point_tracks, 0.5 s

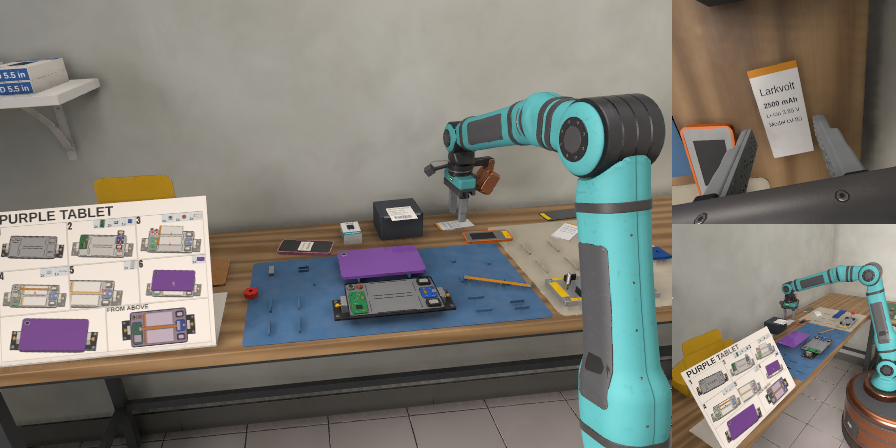R 347 -31 1360, 5 90 43, -18 -41 89, 55. Base. Camera 614, -5 -90 -43
0: (458.9, 172.4, 1.308)
1: (461.7, 217.4, 1.326)
2: (451.0, 207.1, 1.393)
base: (0.000, 0.000, 0.000)

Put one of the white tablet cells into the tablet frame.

0: (458.6, 173.0, 1.309)
1: (461.5, 217.9, 1.328)
2: (450.8, 207.4, 1.395)
